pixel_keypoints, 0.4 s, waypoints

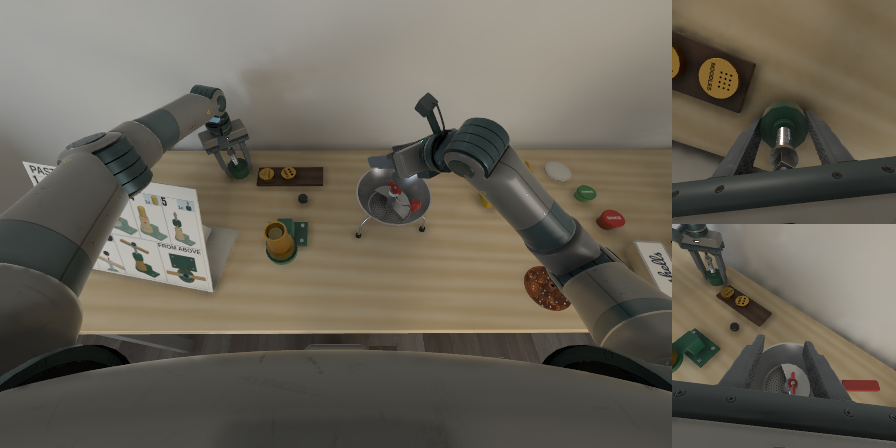R 115 -157 655, -35 -18 92, 87 -43 25, 58. L -328 -187 949, 0 50 87, -86 44 -25, 65. Base. Head 0 60. Camera 750, 0 -50 -87

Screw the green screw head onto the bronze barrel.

R580394500 L378338361384398371401377383 B500500500 E500500
